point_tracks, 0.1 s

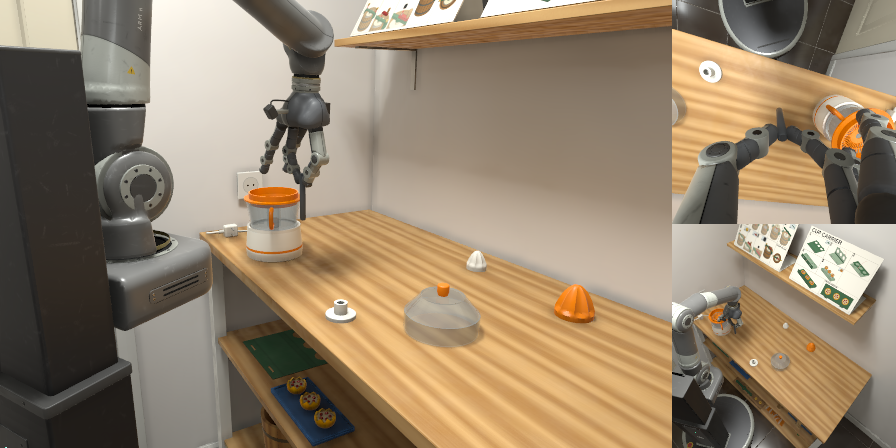R -73 -107 1099, -6 94 32, -67 -28 69, 7, tips 0 -19 175, 30 100 174, 0 11 178, -30 94 177. Camera 434, 1 -96 -26
0: (303.6, 117.4, 1.060)
1: (305.2, 174.8, 1.090)
2: (297.4, 172.1, 1.108)
3: (0.000, -0.019, 0.175)
4: (0.030, 0.100, 0.174)
5: (0.000, 0.011, 0.178)
6: (-0.030, 0.094, 0.177)

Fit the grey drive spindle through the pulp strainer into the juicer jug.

0: (296.2, 107.7, 1.096)
1: (296.8, 163.0, 1.129)
2: (290.8, 161.3, 1.142)
3: (0.000, -0.008, 0.171)
4: (0.030, 0.100, 0.175)
5: (0.000, -0.005, 0.171)
6: (-0.030, 0.095, 0.176)
